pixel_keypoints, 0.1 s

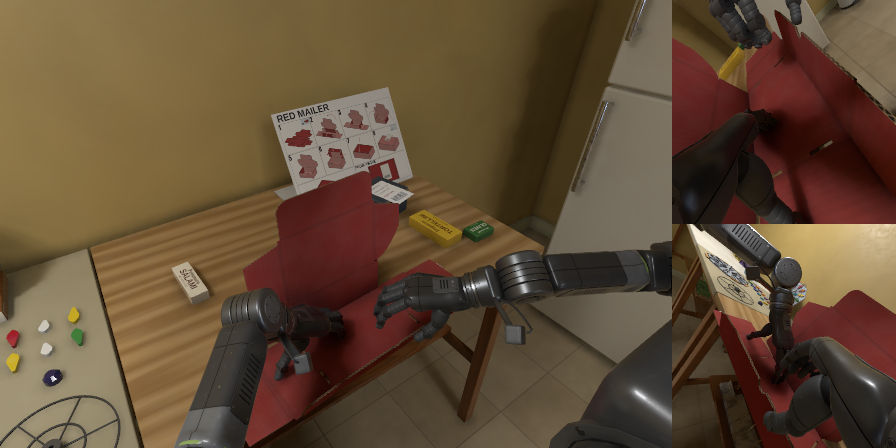R 114 184 721, -41 69 60, -90 -41 -15, 61, tips 15 9 124, 21 85 125, 4 85 125, -13 85 122, -28 88 109. L -48 251 782, -6 77 64, -75 38 -53, 96, tips 15 26 115, 20 -121 114, 2 -123 114, -13 -124 111, -28 -118 91. Base. Camera 1496, -2 -82 -57

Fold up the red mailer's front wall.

R600584498587660494548634511t499501501i500500500r500500500l500500500 L477641506450725504498675504t500500500i501502501m502502501l500499499 B500500500
